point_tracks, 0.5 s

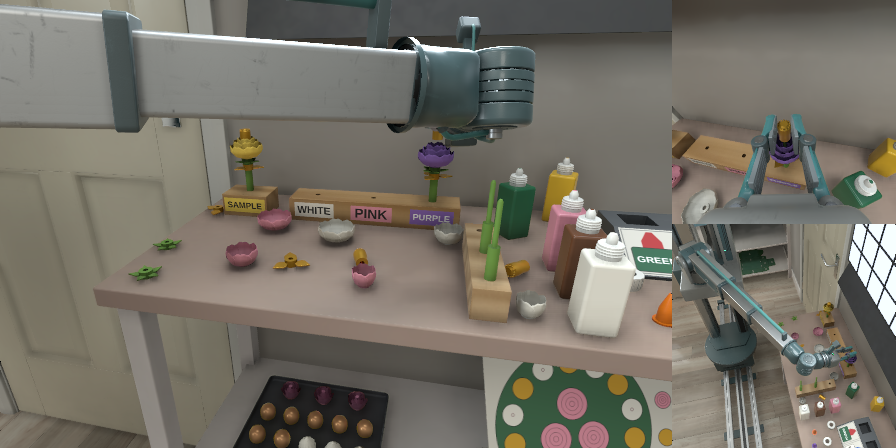R 158 -159 649, 0 -12 99, 100 -2 0, 17. Base. Camera 1077, -1 -92 -38
0: (462.8, 106.3, 0.530)
1: (427.1, 118.1, 0.649)
2: (451.9, 117.7, 0.649)
base: (0.000, 0.000, 0.000)

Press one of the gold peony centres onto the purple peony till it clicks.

0: (461.6, 114.1, 0.535)
1: (429.7, 124.0, 0.654)
2: (448.2, 123.7, 0.653)
